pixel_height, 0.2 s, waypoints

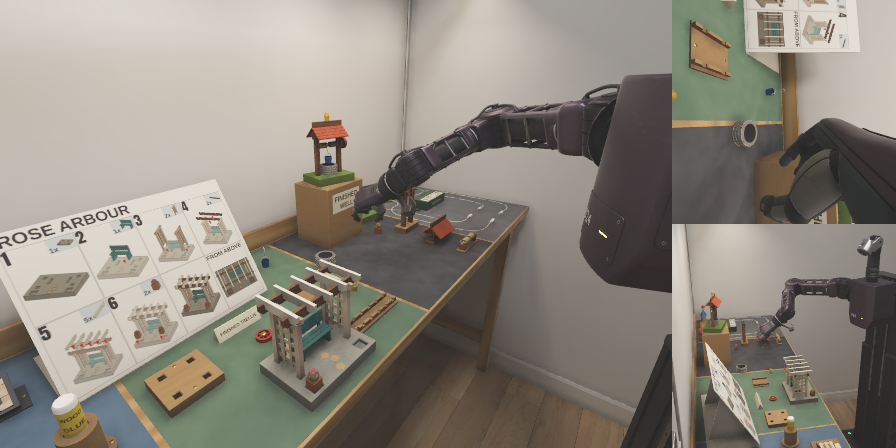R 73 318 812, 6 82 57, -99 -1 12, 21, tips 12 16 104, 13 63 105, 5 37 62, -8 33 55, -18 33 50. Base. Camera 471, -1 38 93, 100 3 0

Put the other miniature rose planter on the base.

R373214142501521500501t500500500m500500499r500500499l500500500 B500500500
